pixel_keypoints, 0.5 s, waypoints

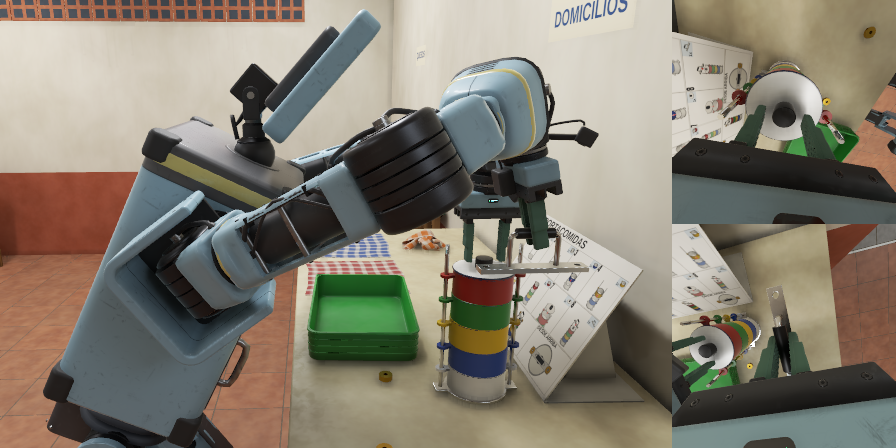R 293 21 776, 24 94 26, 6 25 -97, 15. L 274 56 980, 0 97 25, -100 2 -6, 50. Base. Camera 580, 0 -97 -25

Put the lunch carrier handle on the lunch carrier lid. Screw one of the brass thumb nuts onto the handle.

R686401500695517491701521509 L649416509626512508663510508 B500500500
